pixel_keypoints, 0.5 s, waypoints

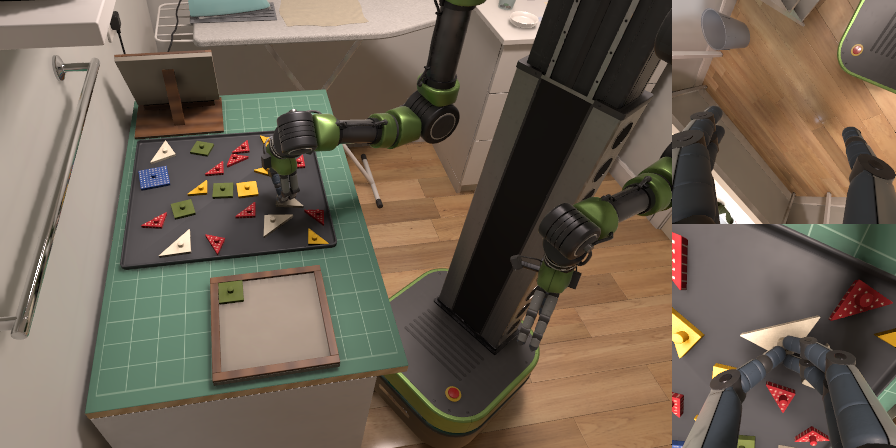R -129 -73 1207, -5 68 73, 57 62 -54, 0, tips 0 -7 145, 12 7 146, -12 6 146. L 400 201 1002, -17 92 36, 53 -23 82, 126, tips 0 75 145, 12 -74 147, -12 -74 147. Base. Camera 870, 5 -68 -73

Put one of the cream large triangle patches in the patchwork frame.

R444383486443439488449448485t500504499i500495499m500498499 L718569500705628500690671500 B500500500
